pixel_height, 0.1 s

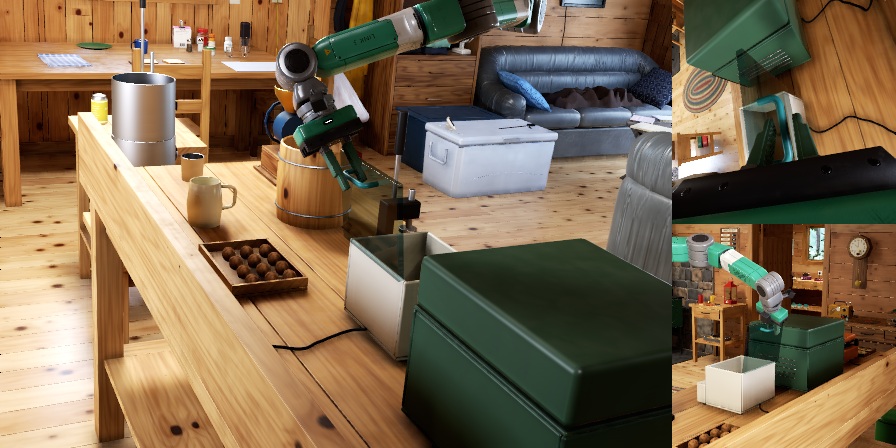R 64 428 1397, 51 77 -38, -84 36 -40, 23. Base. Camera 751, 3 34 94, 100 -8 0

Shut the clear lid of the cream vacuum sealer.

R351179323500500500485 B500500500
